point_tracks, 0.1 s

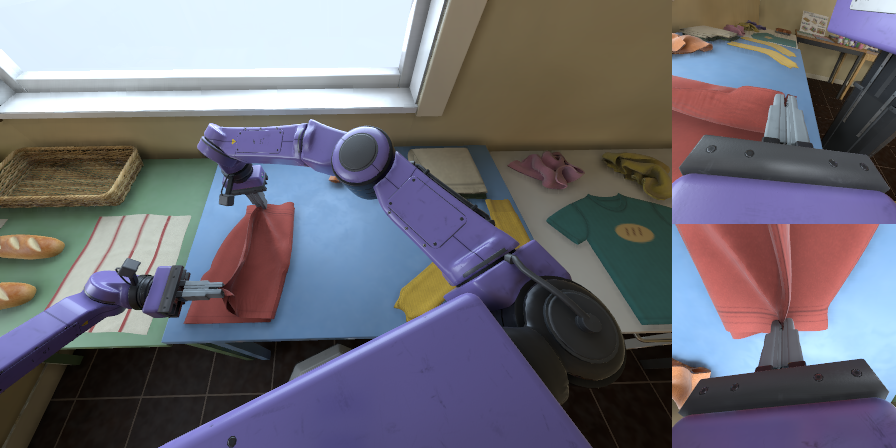R -211 -58 709, 16 52 84, -99 13 11, 3. L -249 139 525, 99 0 11, 6 84 -54, 3. Base. Head -24 57. Camera 1433, 0 -54 -84
0: (240.5, 173.3, 0.608)
1: (264.5, 201.9, 0.707)
2: (256.7, 203.0, 0.710)
10: (155.4, 290.7, 0.512)
11: (215.7, 294.7, 0.519)
12: (217.9, 283.7, 0.532)
base: (0.000, 0.000, 0.000)
head: (-0.419, 1.002)

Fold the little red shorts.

0: (237.5, 175.6, 0.614)
1: (261.7, 203.5, 0.714)
2: (254.9, 204.6, 0.716)
10: (153.4, 293.4, 0.521)
11: (212.6, 296.5, 0.529)
12: (214.6, 287.3, 0.540)
base: (0.000, 0.000, -0.001)
